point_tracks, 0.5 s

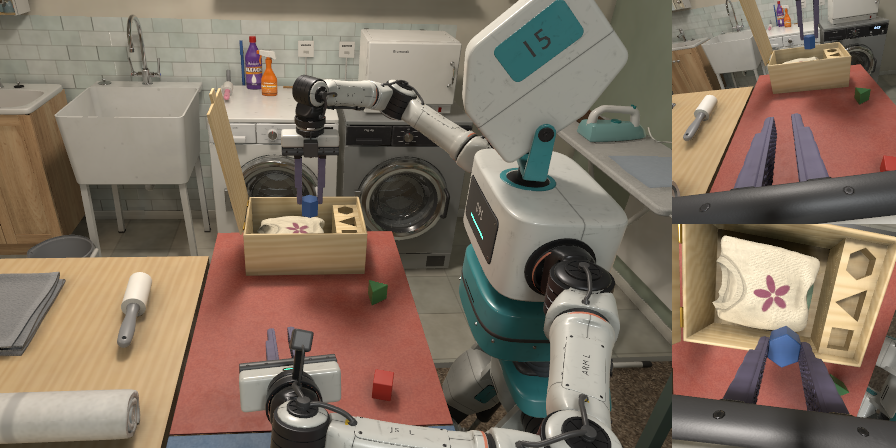R -63 -63 1257, -3 87 50, 100 -2 9, 37. L -86 179 824, -18 -21 96, 98 -6 17, 20. Base. Camera 773, 3 -87 -50
0: (309.0, 150.2, 1.198)
1: (296.9, 197.1, 1.255)
2: (320.7, 196.7, 1.260)
10: (287.5, 373.5, 0.708)
11: (293.3, 335.4, 0.827)
12: (268.0, 337.8, 0.820)
base: (0.000, 0.000, 0.000)

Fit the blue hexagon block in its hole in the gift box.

0: (325.6, 141.6, 1.248)
1: (314.3, 187.0, 1.305)
2: (334.9, 186.9, 1.309)
10: (287.6, 373.4, 0.708)
11: (293.3, 335.4, 0.827)
12: (268.1, 337.8, 0.820)
